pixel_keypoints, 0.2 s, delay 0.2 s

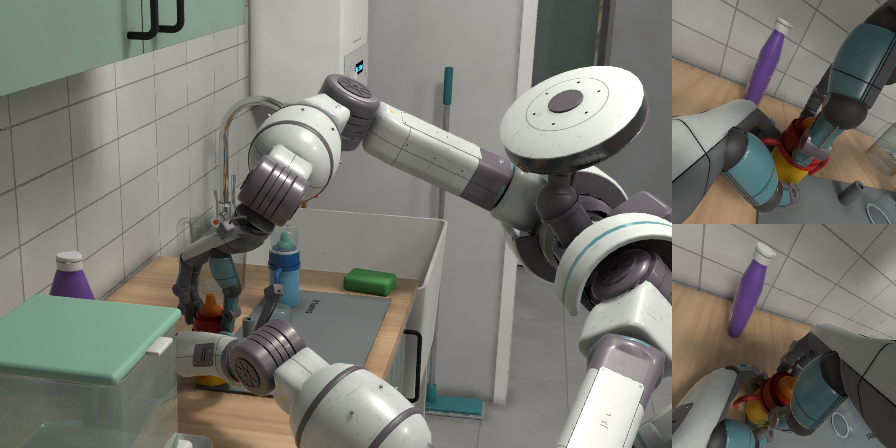R -199 146 1533, -2 96 28, -78 -19 60, 49, tips 21 22 153, 34 91 154, 9 92 154. L -201 216 1549, 3 25 97, 100 2 -4, 50, tips 22 -22 153, 30 -92 155, 6 -93 155. Base. Camera 712, 2 -96 -29

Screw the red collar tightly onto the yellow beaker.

R374529499373645496377626504t503531493i498484497m500484496 L363685500392700500358699500t502466492i499521495m500512497
